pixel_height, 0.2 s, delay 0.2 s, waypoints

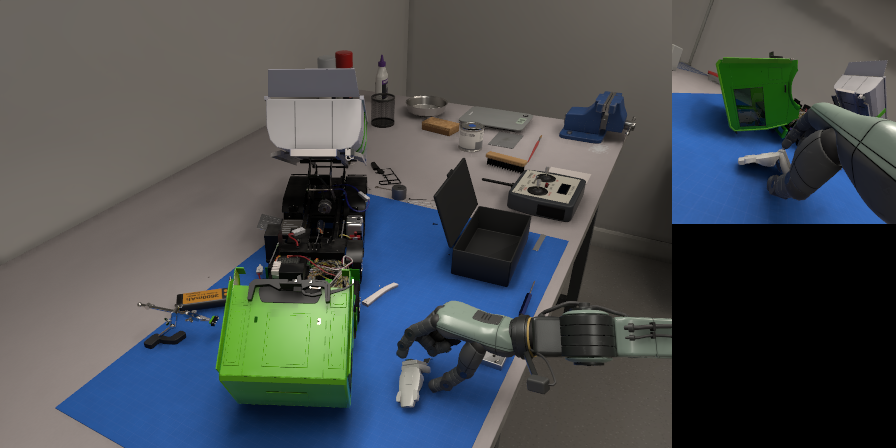R 121 682 728, -56 82 12, -67 -54 51, 34, tips 18 19 149, 20 91 150, 8 53 89, -14 49 80. Camera 720, -1 49 87, 100 2 0

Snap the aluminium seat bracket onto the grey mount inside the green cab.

R424361049500500501499t500501500i500499500m500500500r500500500
